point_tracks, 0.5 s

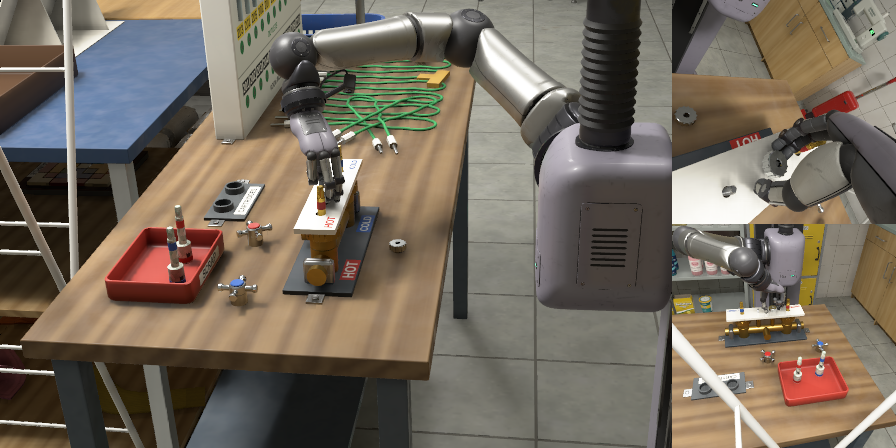R -13 -50 1422, 6 89 44, 28 41 -87, 31, tips 12 17 104, 20 61 105, 6 61 105, -8 34 55. Base. Camera 1495, -6 -89 -44
0: (320.9, 110.8, 1.369)
1: (321.5, 182.0, 1.444)
2: (331.1, 195.4, 1.400)
3: (0.012, 0.017, 0.104)
4: (0.020, 0.061, 0.105)
5: (0.006, 0.061, 0.105)
6: (-0.008, 0.034, 0.055)
base: (0.000, 0.000, 0.000)

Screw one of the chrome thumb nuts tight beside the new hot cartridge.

0: (320.6, 110.9, 1.368)
1: (312.2, 188.2, 1.426)
2: (339.8, 189.6, 1.415)
3: (0.012, 0.022, 0.104)
4: (0.020, 0.056, 0.105)
5: (0.005, 0.057, 0.105)
6: (-0.008, 0.034, 0.056)
